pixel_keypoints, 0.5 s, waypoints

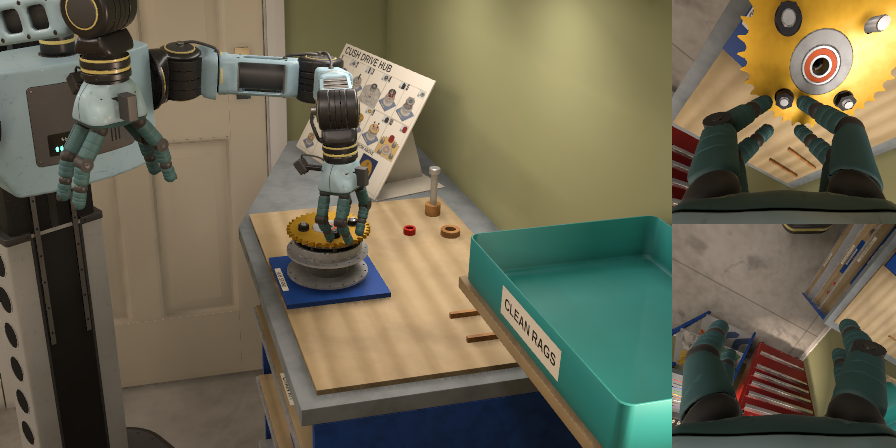R -278 -55 1123, 0 91 41, 72 -28 63, 112, tips 19 -66 131, 19 66 131, -19 66 131, -19 -66 131. L 15 13 1549, 6 92 38, 49 -36 80, 24, tips 19 20 131, 19 -20 131, -19 -20 131, -19 20 131. Base. Camera 785, 0 -91 -41

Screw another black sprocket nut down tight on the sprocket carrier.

R273298500 L503415500512506497503516503t500494500i500507500m500505500r500495500 B500500500
